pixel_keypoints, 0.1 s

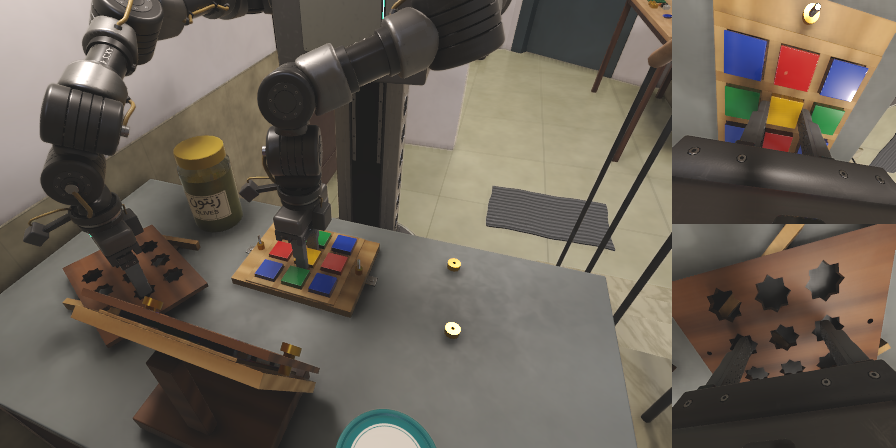R -356 86 672, 3 76 65, -69 -45 56, 88. L -51 52 691, 4 76 65, 36 -62 70, 37. Base. Camera 517, -4 -76 -65

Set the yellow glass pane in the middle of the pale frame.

R267493500304588517289557484 L464463501479524508462563493 B500500500
